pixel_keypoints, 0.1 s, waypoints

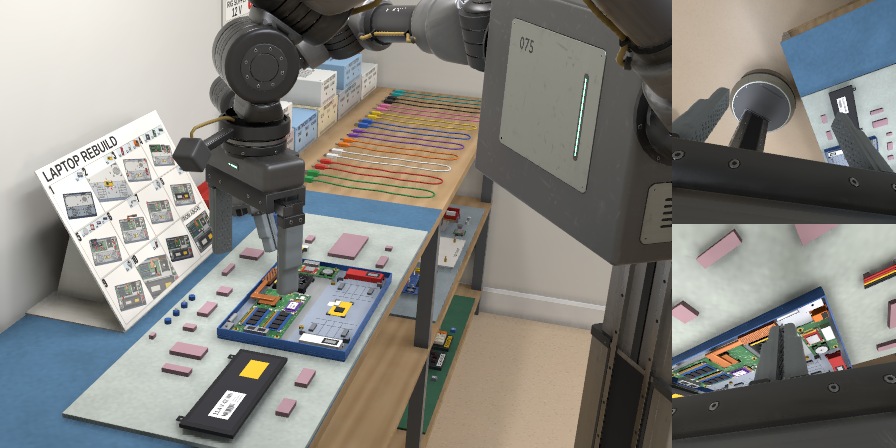R -122 39 1768, 25 95 18, 54 -29 79, 4. L -85 37 964, -4 93 37, -62 -31 72, 110. Base. Camera 766, 4 -93 -37

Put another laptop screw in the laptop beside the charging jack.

R430449513448538519450533517 L418386499385522500453587499 B500500500
